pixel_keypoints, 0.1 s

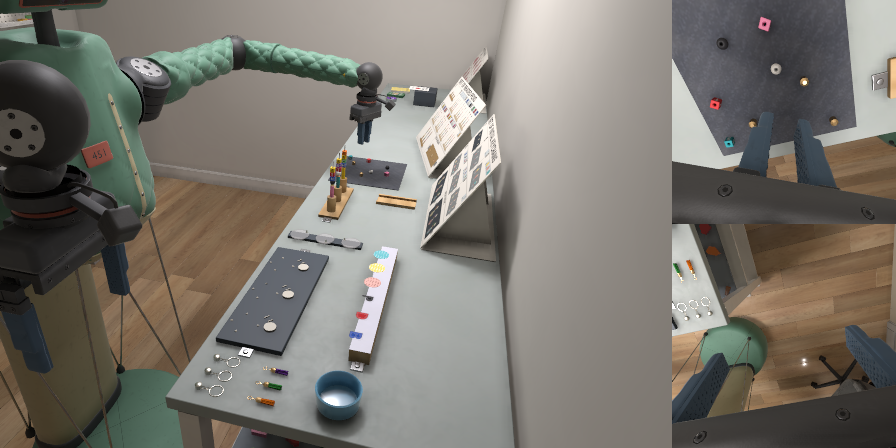R -258 95 496, -5 87 49, -23 46 -86, 110. L 94 -285 1645, -5 87 48, -67 33 -67, 21. Base. Camera 1526, 4 -87 -48

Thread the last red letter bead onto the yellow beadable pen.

R220482500 L532327532526380532533376530 B500500500
